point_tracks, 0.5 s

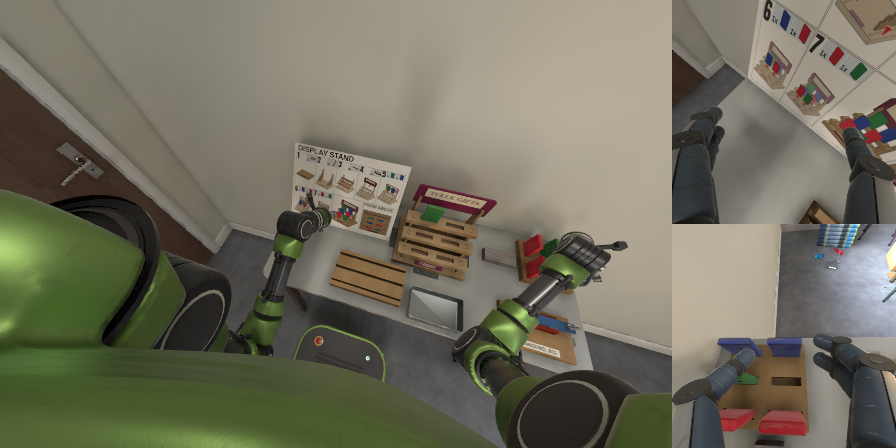R 769 125 690, 72 49 49, -22 84 -50, 63, tips 0 -41 145, 12 40 147, -12 40 146. L -78 -22 827, -17 -4 98, 95 -26 15, 126, tips 0 75 145, 12 -74 147, -12 -74 147. Base. Camera 808, 0 -52 -86
0: (577.2, 246.7, 0.631)
1: (580.1, 251.4, 0.711)
2: (589.4, 276.6, 0.669)
3: (0.000, -0.041, 0.145)
4: (0.012, 0.040, 0.147)
5: (-0.012, 0.040, 0.146)
10: (316.7, 217.7, 0.709)
11: (332.7, 212.2, 0.838)
12: (294.3, 222.2, 0.816)
13: (0.000, 0.075, 0.145)
14: (0.012, -0.074, 0.147)
15: (-0.012, -0.074, 0.147)
base: (0.000, 0.000, 0.000)

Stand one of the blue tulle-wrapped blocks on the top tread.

0: (579.2, 249.2, 0.656)
1: (584.1, 255.8, 0.731)
2: (590.7, 279.9, 0.690)
3: (0.000, -0.040, 0.145)
4: (0.012, 0.039, 0.147)
10: (316.8, 217.7, 0.709)
11: (332.7, 212.2, 0.838)
12: (294.4, 222.2, 0.816)
